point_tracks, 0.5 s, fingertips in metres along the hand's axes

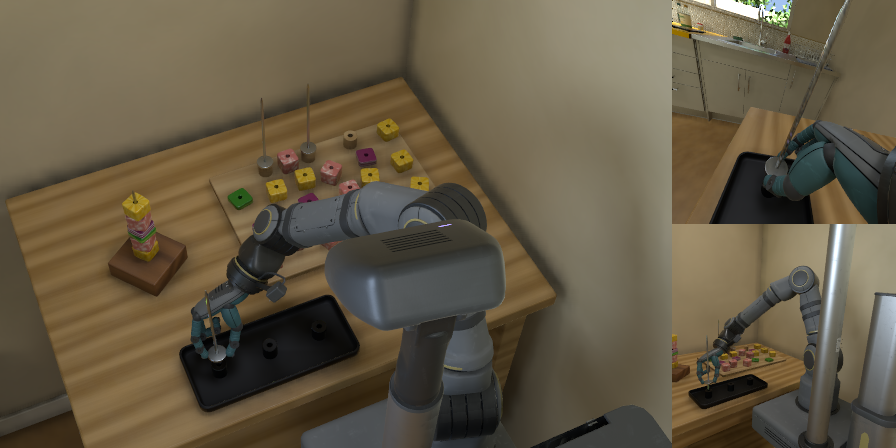R -182 193 1498, 3 93 38, -100 5 -6, 15, tips 14 20 104, 13 57 105, 5 38 52. Base. Camera 1368, 2 -62 -79
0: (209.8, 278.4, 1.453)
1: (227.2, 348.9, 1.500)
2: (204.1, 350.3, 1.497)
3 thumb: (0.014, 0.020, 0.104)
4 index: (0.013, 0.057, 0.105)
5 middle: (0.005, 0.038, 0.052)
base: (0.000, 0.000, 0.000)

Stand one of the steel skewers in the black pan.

0: (210.4, 280.4, 1.458)
1: (222.9, 350.9, 1.504)
2: (209.5, 351.7, 1.503)
3 thumb: (0.014, 0.030, 0.102)
4 index: (0.014, 0.047, 0.103)
